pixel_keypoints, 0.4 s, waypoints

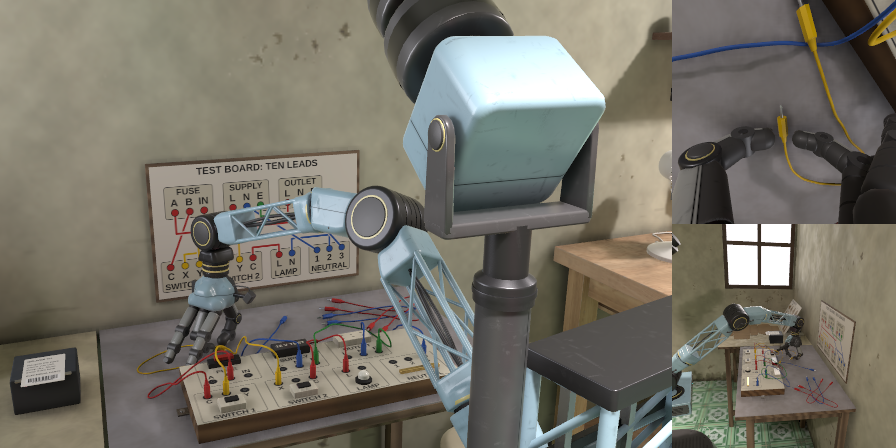R -278 285 1527, -3 98 21, -46 17 -87, 20, tips 0 -23 158, 30 125 157, 0 20 160, -30 125 157. Camera 1519, 0 -96 -27

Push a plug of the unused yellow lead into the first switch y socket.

R380611500384682498376688502t500500500i500500500m500500500r500500500
